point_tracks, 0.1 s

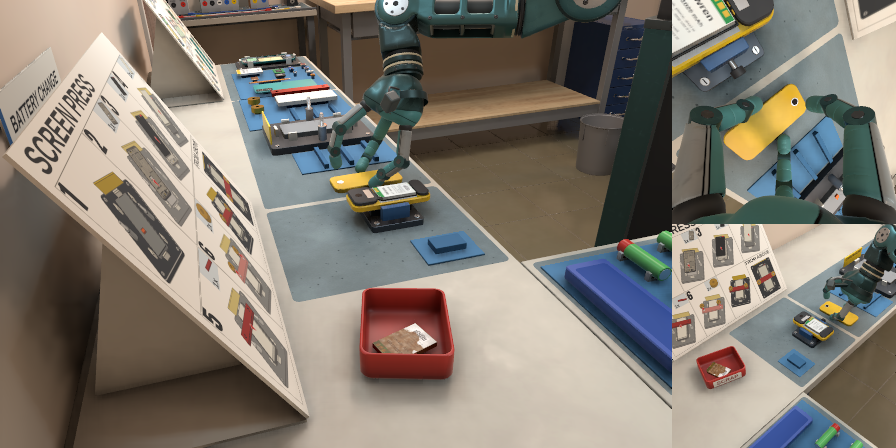R 37 -89 838, -45 84 31, -66 -55 51, 59, tips 0 -38 153, 33 19 153, -33 19 153. Camera 364, -5 -87 -49
0: (394.7, 99.0, 0.801)
1: (375.2, 179.7, 0.818)
2: (341.5, 155.3, 0.859)
3: (0.000, -0.038, 0.153)
4: (0.033, 0.019, 0.153)
5: (-0.033, 0.019, 0.153)

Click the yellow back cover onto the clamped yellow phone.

0: (394.7, 99.0, 0.801)
1: (370.9, 176.7, 0.823)
2: (345.3, 158.1, 0.854)
3: (0.000, -0.030, 0.152)
4: (0.027, 0.015, 0.152)
5: (-0.026, 0.015, 0.152)
